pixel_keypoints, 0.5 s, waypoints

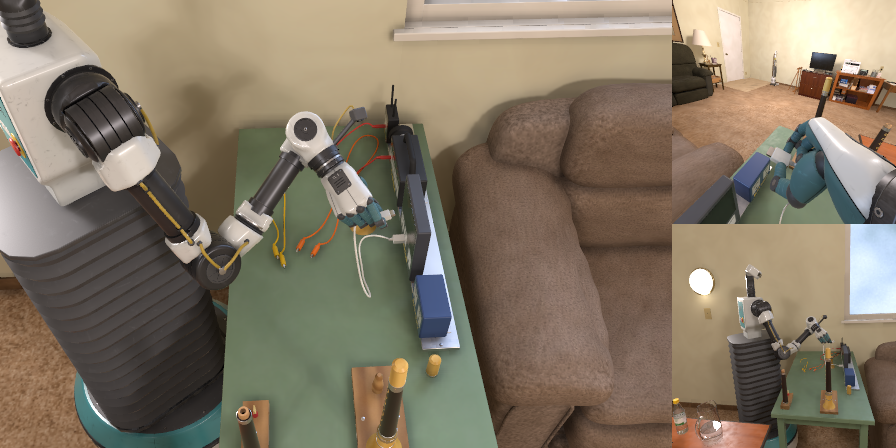R 89 -7 1191, 57 59 57, 21 56 -80, 7, tips 20 32 107, 18 62 108, 6 45 62, -11 44 56, -22 42 51. Base. Camera 1922, 1 -65 -76

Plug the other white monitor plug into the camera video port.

R511435501544489498546498503t500510495i502490495m500500500r500500500l500500500 B500500500
